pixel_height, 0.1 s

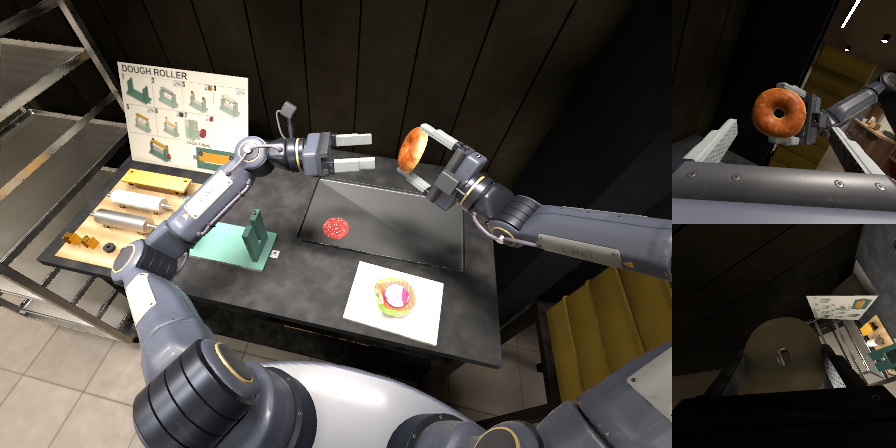R 155 419 486, -70 -8 71, -34 92 -22, 84. L 61 416 485, 100 -9 -1, -4 -31 -95, 110. Base. Camera 748, 0 81 59, 100 0 0

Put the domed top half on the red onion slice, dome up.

R412147340498503512499 L367147335500503495500 B500500500
